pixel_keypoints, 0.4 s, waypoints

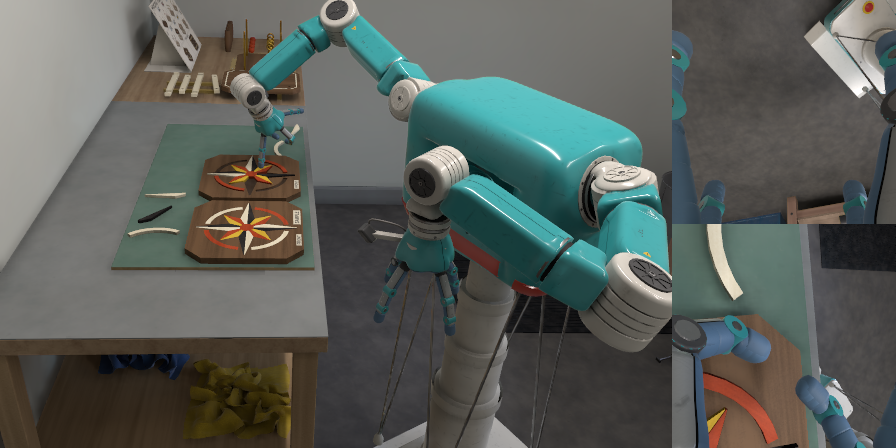R -145 -229 1804, 35 47 81, 76 36 -54, 26, tips 0 -20 111, 97 0 108, 0 20 111, -96 0 108. L 125 118 1001, -5 86 50, -54 -45 71, 126, tips 0 73 123, 73 0 123, 0 -73 123, -73 0 123. Base. Camera 793, 5 -86 -50

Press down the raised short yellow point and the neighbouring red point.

R431336494444371495458379493t500500500i500500500m500500500r499500500 L589512501551577501611653500 B500500500
